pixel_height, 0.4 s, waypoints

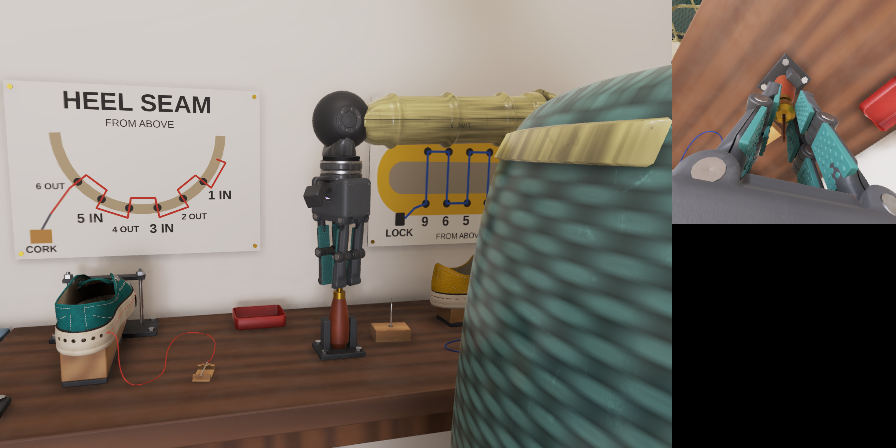R 9 188 793, 0 100 1, -66 0 75, 18. Camera 315, 0 14 99, 100 -2 0

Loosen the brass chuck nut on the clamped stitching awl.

R339271129499403499491
